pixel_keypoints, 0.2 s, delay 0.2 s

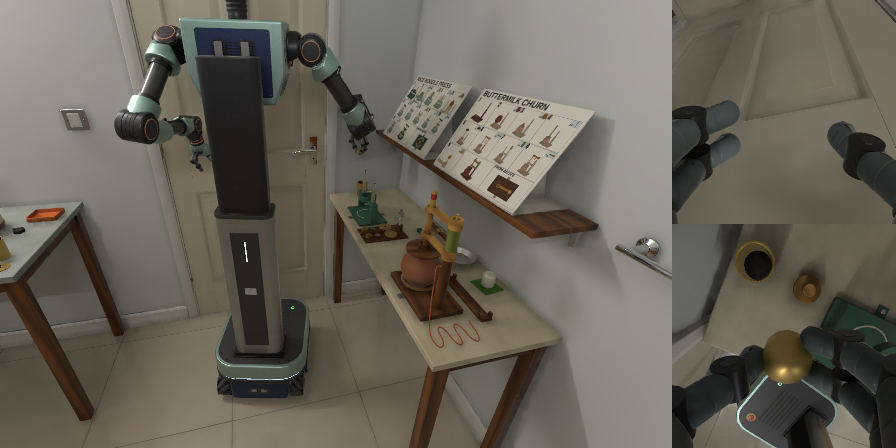R 116 -372 1692, 12 85 51, 67 31 -68, 19, tips 0 -18 144, 12 18 146, -12 18 146. L -582 -251 1527, 1 64 77, -100 -6 7, 54, tips 0 36 146, 12 -35 146, -12 -35 147. Base. Camera 758, 3 -88 -48

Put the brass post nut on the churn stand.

R520354499520388496524390502t500530484i500475489m500475489 L364385499365416499380417499t500500500i500500500m500500500 B451496453
